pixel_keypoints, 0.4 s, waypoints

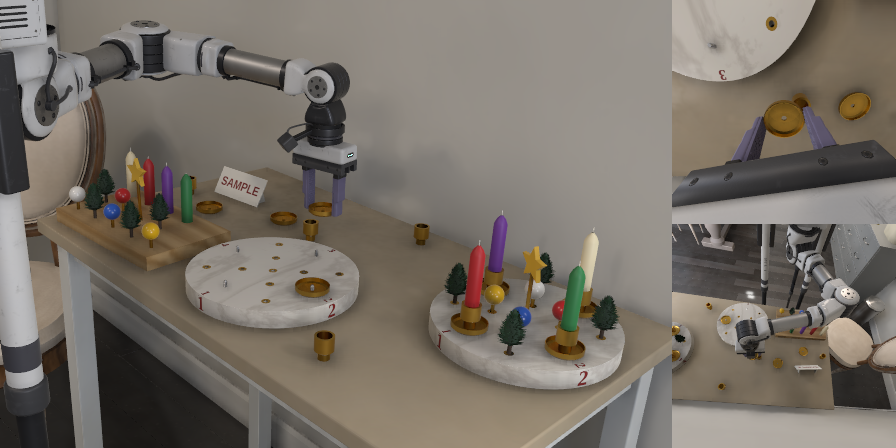R -24 -34 1434, -3 93 37, -80 -24 54, 53. Base. Camera 575, 5 -93 -37

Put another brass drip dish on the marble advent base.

R485391429497499432469486430 B500500500
